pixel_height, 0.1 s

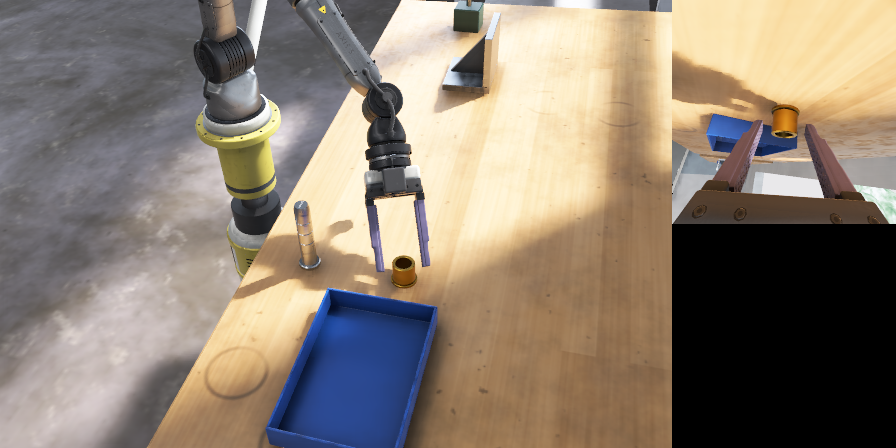R 35 730 752, 6 69 -72, 100 0 8, 56. Camera 762, -6 65 76, 100 9 0

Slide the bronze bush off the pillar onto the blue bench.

R399235065500500500503
